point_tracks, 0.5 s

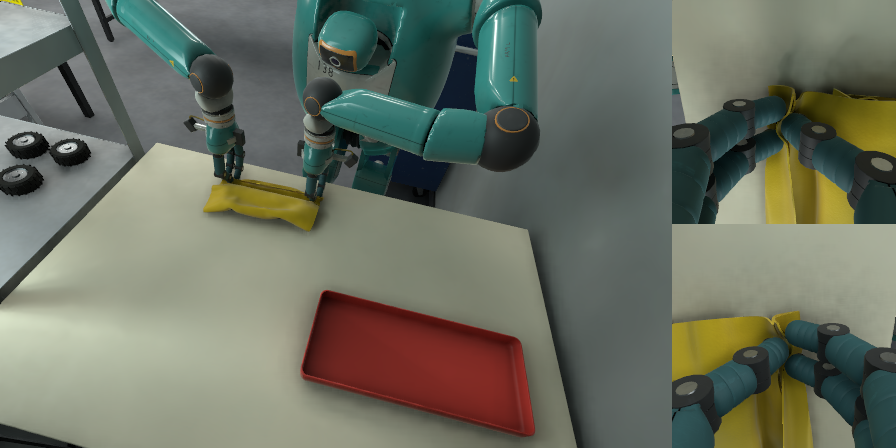R -247 -114 749, -11 63 77, 23 -74 64, 0, tips 0 -6 146, 12 9 146, -12 8 147. L -51 -71 743, -12 63 76, -23 73 -64, 0, tips 0 7 147, 12 -7 147, -12 -7 147. Base. Camera 552, 11 -63 -77
0: (221.4, 130.7, 0.657)
1: (227.6, 177.1, 0.743)
2: (231.4, 171.7, 0.755)
3: (0.000, -0.006, 0.146)
4: (0.012, 0.009, 0.146)
5: (-0.012, 0.008, 0.147)
10: (316.9, 150.5, 0.651)
11: (311.6, 195.1, 0.736)
12: (314.0, 189.4, 0.749)
13: (0.000, 0.007, 0.147)
14: (0.012, -0.007, 0.147)
15: (-0.012, -0.007, 0.147)
base: (0.000, 0.000, 0.000)

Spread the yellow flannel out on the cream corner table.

0: (221.3, 131.9, 0.659)
1: (227.5, 177.9, 0.746)
2: (231.3, 172.4, 0.758)
3: (0.000, -0.006, 0.145)
4: (0.012, 0.001, 0.146)
5: (-0.012, 0.005, 0.147)
10: (316.9, 152.0, 0.653)
11: (311.7, 196.4, 0.738)
12: (314.1, 190.6, 0.751)
13: (0.000, -0.007, 0.141)
14: (0.012, 0.003, 0.143)
15: (-0.012, 0.004, 0.143)
